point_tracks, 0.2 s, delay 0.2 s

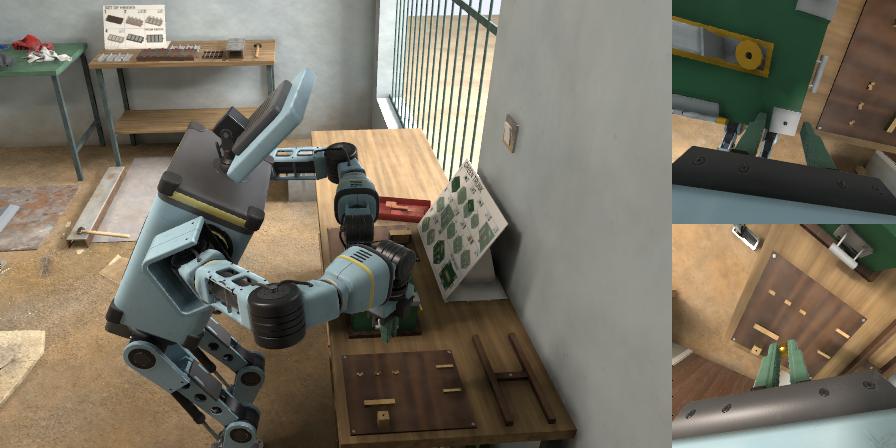R 121 253 1342, 0 85 52, 66 -39 64, 13. L 61 187 1543, 2 85 53, 8 53 -85, 48. Base. Camera 1089, 0 -85 -52
0: (390.6, 291.8, 1.279)
1: (383.5, 336.7, 1.331)
2: (392.0, 329.4, 1.352)
10: (357.9, 256.7, 1.480)
11: (359.5, 302.1, 1.514)
12: (356.6, 285.8, 1.572)
base: (0.000, 0.000, 0.000)

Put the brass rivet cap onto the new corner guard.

0: (378.9, 274.5, 1.343)
1: (374.2, 316.8, 1.399)
2: (379.3, 312.6, 1.412)
10: (358.3, 233.4, 1.512)
11: (360.0, 278.4, 1.546)
12: (357.2, 263.5, 1.604)
